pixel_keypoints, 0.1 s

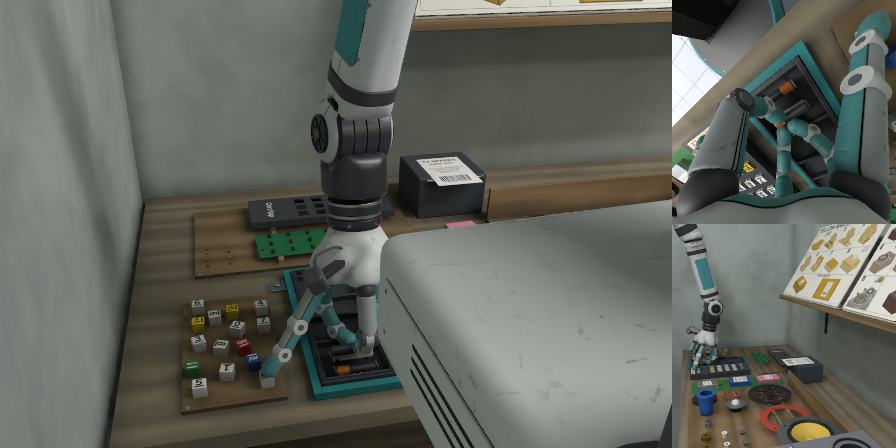R 26 144 708, 3 97 26, -18 -25 95, 8, tips 0 -12 133, 104 -33 137, 7 10 133, -7 10 133, -105 -35 136. Base. Camera 1289, 0 -89 -46

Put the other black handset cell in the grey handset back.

R520539500524692504519679497i501500500m500501500l501501501 B500500500
